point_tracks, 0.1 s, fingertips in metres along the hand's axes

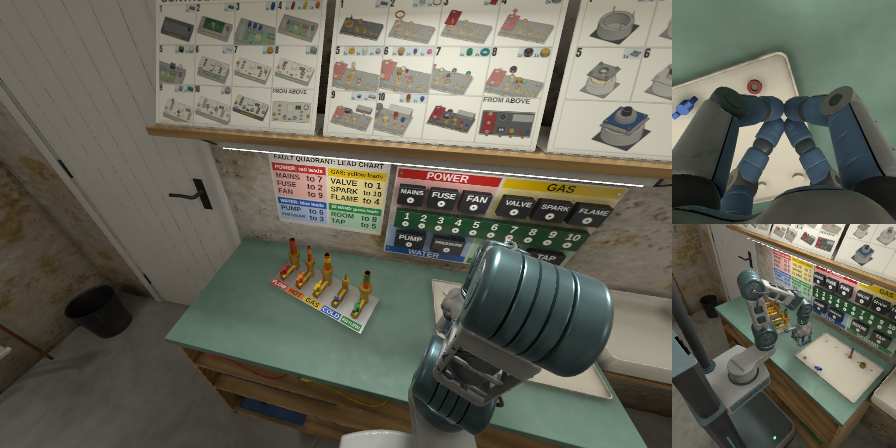R 321 294 656, -1 79 61, -25 -60 76, 7, tips 0 -13 157, 13 0 156, 0 13 156, -12 0 156. Base. Camera 735, 0 -79 -61
0: (467.0, 304.7, 0.582)
1: (454.9, 334.7, 0.646)
2: (448.9, 325.5, 0.666)
3 thumb: (0.000, -0.013, 0.157)
4 index: (0.013, 0.000, 0.156)
5 middle: (0.000, 0.013, 0.156)
6 ring: (-0.012, 0.000, 0.156)
base: (0.000, 0.000, 0.000)

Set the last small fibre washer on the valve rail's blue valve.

0: (479.6, 314.3, 0.585)
1: (465.8, 342.1, 0.651)
2: (461.0, 335.1, 0.666)
3 thumb: (0.000, -0.009, 0.156)
4 index: (0.008, 0.000, 0.154)
5 middle: (0.000, 0.008, 0.154)
6 ring: (-0.007, 0.000, 0.154)
